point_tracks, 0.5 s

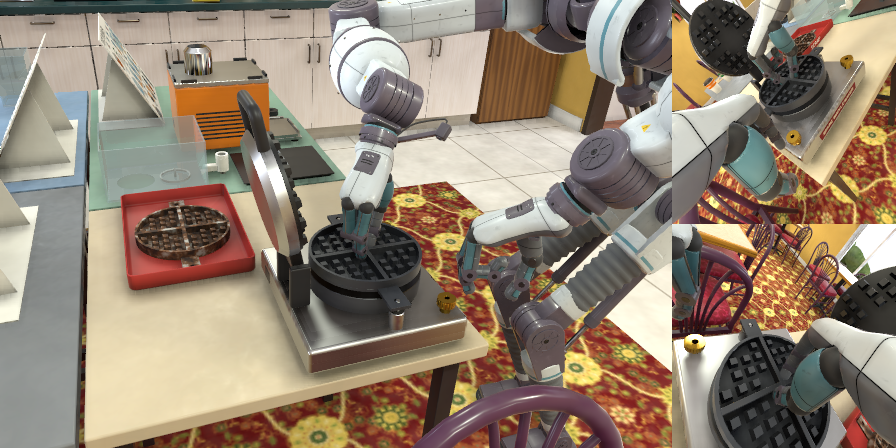R 49 35 976, -3 87 50, -48 42 -77, 3, tips 22 42 153, 24 75 154, 9 56 79. L 239 96 882, -4 86 50, 98 12 -13, 26, tips 21 -26 153, 22 -90 155, 9 -54 92. Camera 640, 4 -87 -50
0: (368.1, 180.0, 0.916)
1: (366.6, 240.7, 0.985)
2: (360.6, 246.7, 0.967)
3: (0.022, 0.042, 0.153)
4: (0.024, 0.075, 0.154)
5: (0.009, 0.056, 0.079)
10: (505.0, 217.9, 0.822)
11: (505.4, 287.5, 0.879)
12: (475.0, 283.5, 0.885)
13: (0.021, -0.026, 0.153)
14: (0.022, -0.090, 0.155)
15: (0.009, -0.054, 0.092)

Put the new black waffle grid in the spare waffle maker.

0: (367.6, 185.9, 0.922)
1: (365.8, 246.3, 0.989)
2: (360.6, 251.6, 0.973)
3: (0.025, 0.063, 0.145)
4: (0.028, 0.053, 0.146)
10: (505.2, 217.4, 0.822)
11: (505.6, 287.1, 0.879)
12: (475.2, 283.0, 0.885)
13: (0.022, -0.026, 0.153)
